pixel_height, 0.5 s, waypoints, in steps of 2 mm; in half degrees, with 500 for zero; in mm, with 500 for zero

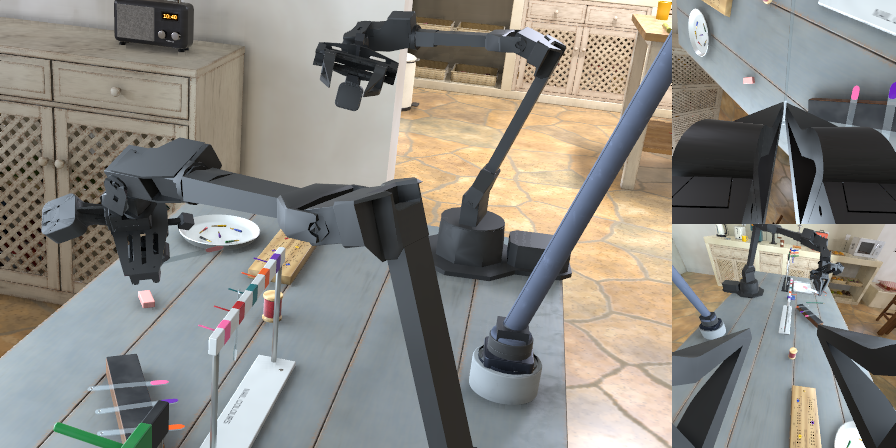R 45 334 1492, -16 30 -94, -98 -16 11, 59. L -205 487 1054, 0 82 57, 19 56 -80, 1. Camera 1473, 3 36 93, 100 -8 0

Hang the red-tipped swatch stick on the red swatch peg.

R319110564521455518492 L189232514525550515499
